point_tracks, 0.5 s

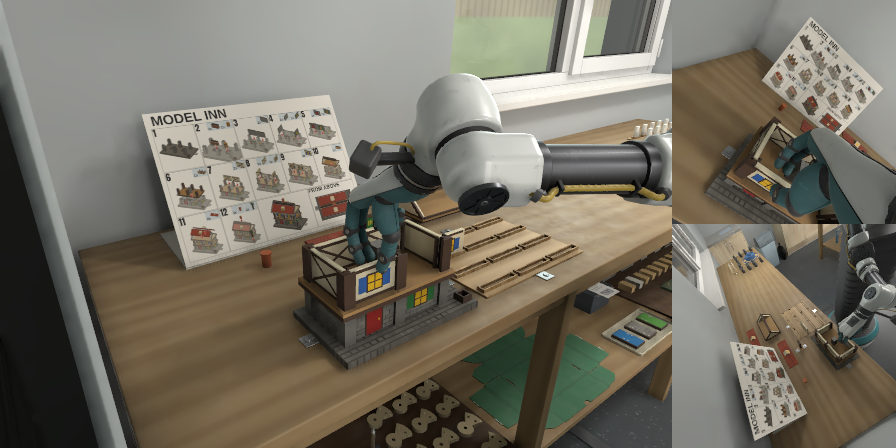R 49 45 591, 1 91 41, -57 -33 75, 19, tips 15 30 125, 24 64 125, 6 64 126, -10 40 66, -21 39 60. Base. Camera 400, -2 -92 -40
0: (374.7, 169.7, 0.542)
1: (381.6, 262.7, 0.576)
2: (363.0, 251.2, 0.606)
3: (0.015, 0.030, 0.125)
4: (0.024, 0.064, 0.125)
5: (0.006, 0.064, 0.126)
6: (-0.010, 0.040, 0.066)
7: (-0.021, 0.039, 0.060)
base: (0.000, 0.000, 0.000)

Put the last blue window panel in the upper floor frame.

0: (406.6, 125.8, 0.587)
1: (411.8, 214.4, 0.622)
2: (393.2, 206.0, 0.651)
3: (0.015, 0.029, 0.125)
4: (0.024, 0.063, 0.125)
7: (-0.021, 0.039, 0.059)
